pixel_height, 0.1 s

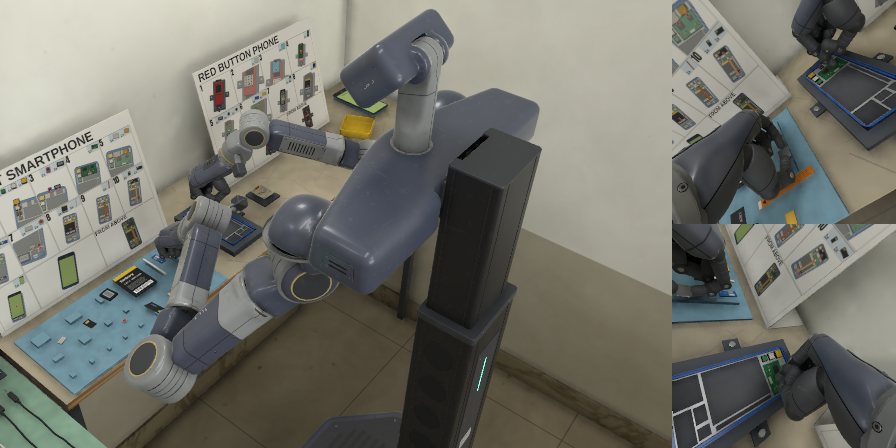R -262 1050 1299, 0 100 0, -100 0 -4, 0, tips 21 44 80, 17 47 124, 6 44 74, -10 40 66, -22 39 60. L -287 1055 1116, -2 100 2, 74 3 -67, 4, tips 17 -33 106, 18 -60 108, 6 -44 65, -10 -41 58, -22 -41 52. Base. Camera 1078, 2 64 77, 100 -4 0

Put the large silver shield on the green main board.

R207207026t500500500i499504502m500500500r500500500l500500500 L184261023500500500496t500497498i500504498m500500501r500500500l500500501 B500500500
